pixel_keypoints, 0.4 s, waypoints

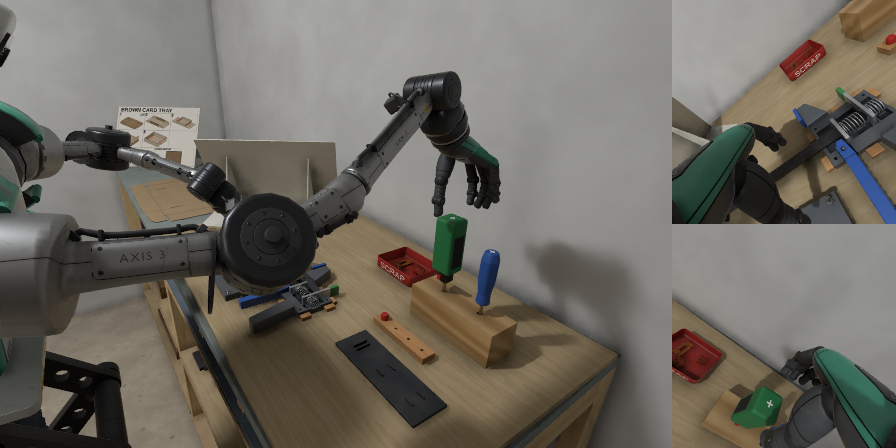R 215 -36 690, 0 92 40, 84 -22 50, 74, tips 15 2 124, 21 91 125, 4 92 125, -12 92 122, -28 94 108. L -163 75 904, 1 91 41, -85 22 -48, 90, tips 15 6 124, 24 -99 125, 7 -99 126, -10 -41 66, -22 -39 60. Base. Camera 508, 0 -92 -40

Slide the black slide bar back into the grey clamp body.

R628368500599477498637460502t500500500i500500500r500500500l500500500 L390480478371563476421542482t500506499i500493499m499493500r500500500l500500500 B500500500
